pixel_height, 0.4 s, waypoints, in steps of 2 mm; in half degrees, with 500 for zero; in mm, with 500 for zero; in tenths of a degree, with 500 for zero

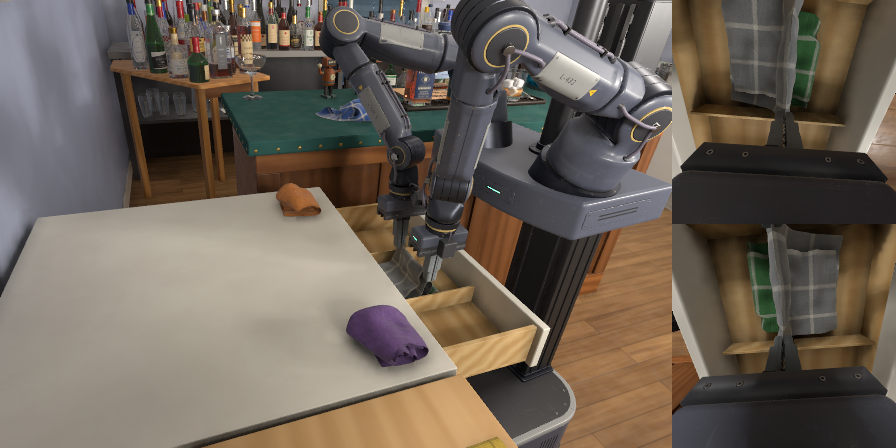R 181 557 914, 4 99 -10, -94 0 -35, 2. L 231 558 780, -2 100 5, 94 0 35, 2. Base. Camera 1301, 2 49 87, 100 -4 0

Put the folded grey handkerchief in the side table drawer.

R405247360500500500498 L436280360500500500498 B500500500
